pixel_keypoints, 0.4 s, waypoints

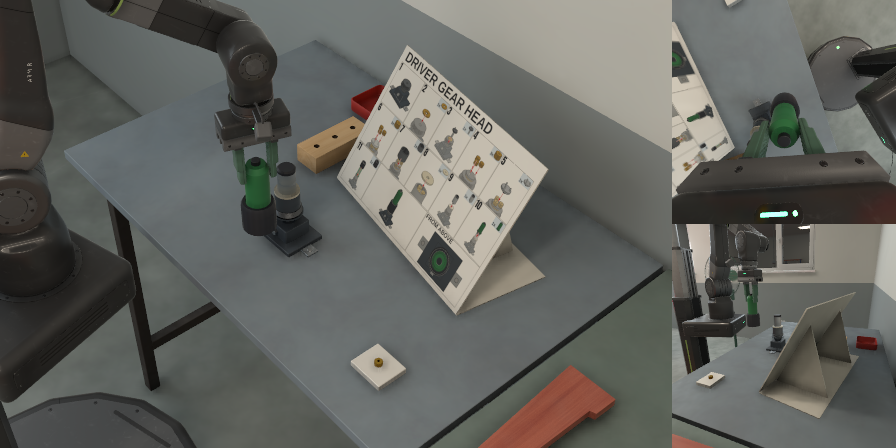R -129 -85 1592, 1 74 68, -93 25 -26, 40. Base. Camera 2022, 0 -74 -67

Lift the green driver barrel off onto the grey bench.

R413404526432490518403486530 B500500500
